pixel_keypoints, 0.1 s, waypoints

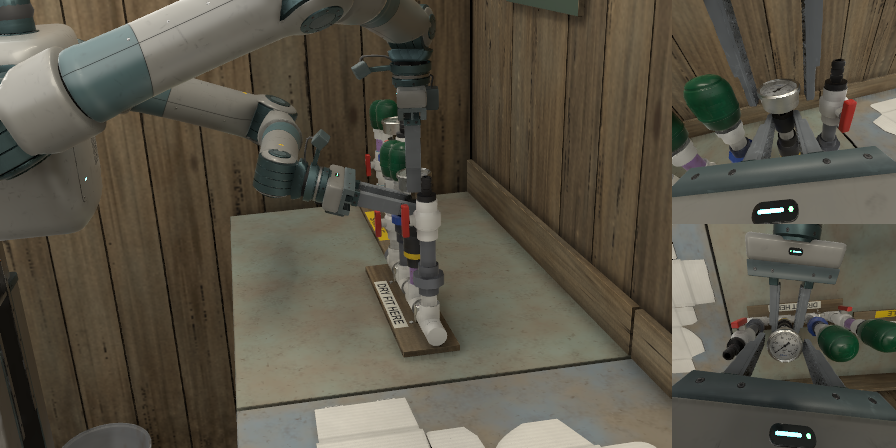R 136 -81 1340, 6 93 36, 8 -36 93, 70. L 144 -30 1361, 97 23 5, -3 35 -94, 34. Base. Camera 682, -6 -93 -36

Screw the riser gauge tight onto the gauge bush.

R574331499596438507558424492 L514450500579476512578471488 B500500500
